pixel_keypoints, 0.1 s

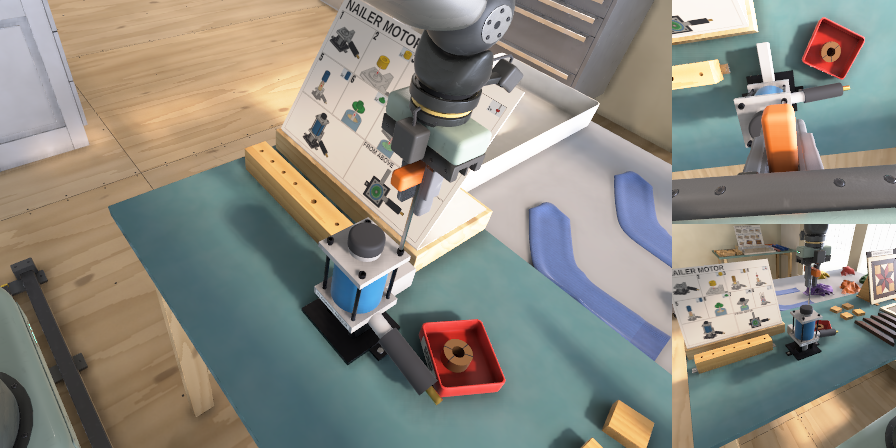R 95 -32 574, -9 70 71, 58 61 -53, 19. Camera 1474, 9 -70 -71

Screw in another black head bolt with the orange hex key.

R602331499571455485586464513
